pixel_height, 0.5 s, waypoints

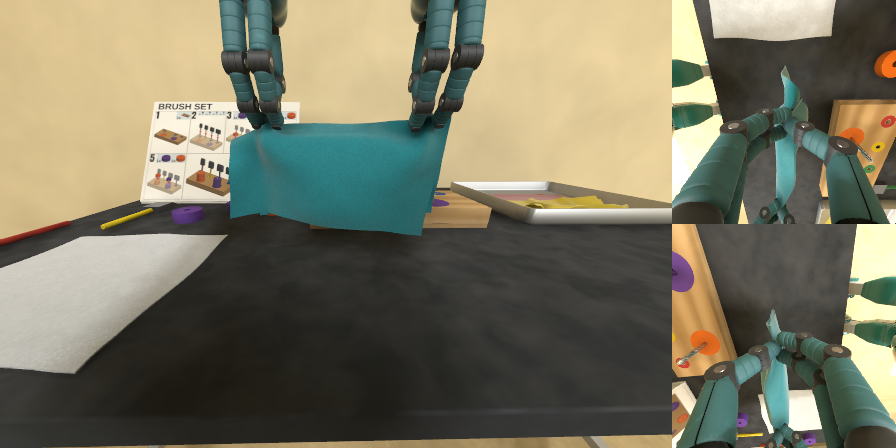R 94 -26 251, 0 100 -2, -3 -2 -100, 0, tips 0 -12 144, 12 0 142, -12 -3 145. L -75 -27 266, -2 100 -1, 4 1 100, 0, tips 0 7 143, 12 0 143, -12 -3 144. Base. Head 0 20. Camera 155, 0 34 94, 100 0 0

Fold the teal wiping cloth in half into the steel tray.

R428114181499500500501t500519490i500493497m500484491 L265114182499500499501t500481490i500512493m500513494 B508448502
